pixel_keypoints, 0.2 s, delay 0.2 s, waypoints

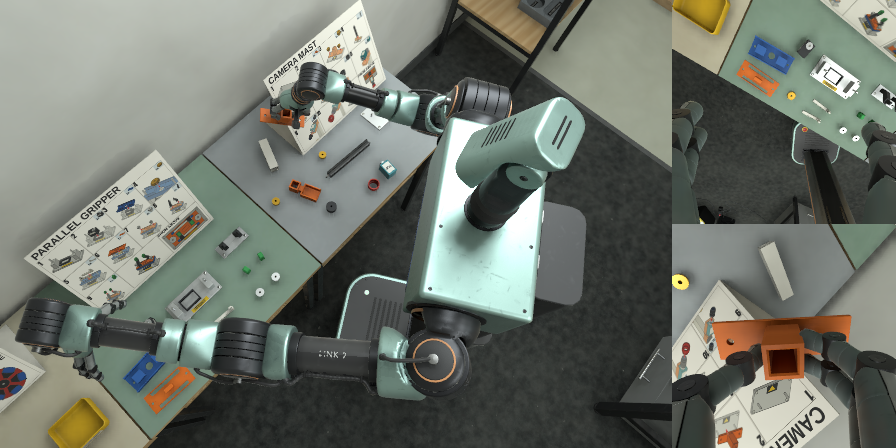R -144 -315 1366, -37 12 92, -93 -6 -37, 24, tips 0 -21 145, 12 20 146, -12 19 146. L -472 238 989, -3 34 94, 23 -91 33, 126, tips 0 75 145, 12 -74 147, -12 -74 147. Base. Camera 1434, 3 -33 -94

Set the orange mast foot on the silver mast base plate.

R490300524485321522476326528t500528486i500478491m500478491 L245660500285620500258724500 B500499500
